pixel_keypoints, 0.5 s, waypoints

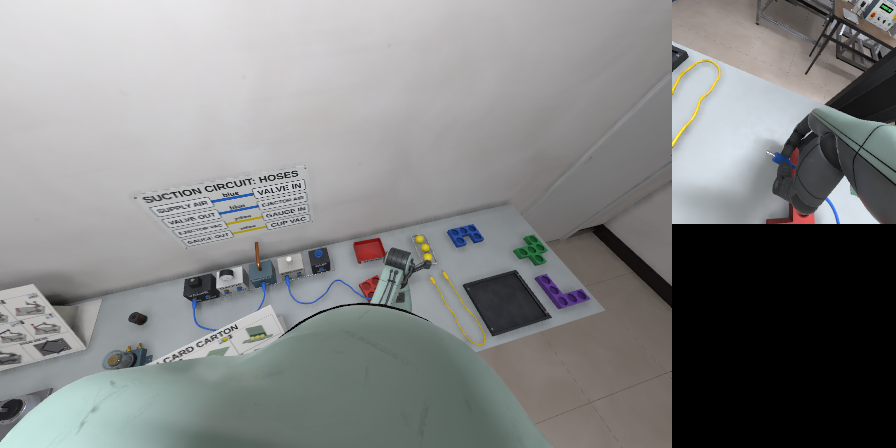R 238 282 910, 12 23 97, 5 97 -24, 0, tips 21 42 127, 25 68 131, 8 53 76, -14 51 68. Base. Head 20 55. Camera 993, 0 -58 -82

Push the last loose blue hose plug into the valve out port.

R547599377546578393551590394t504521488i504479486m500500500r500500500 B500500500
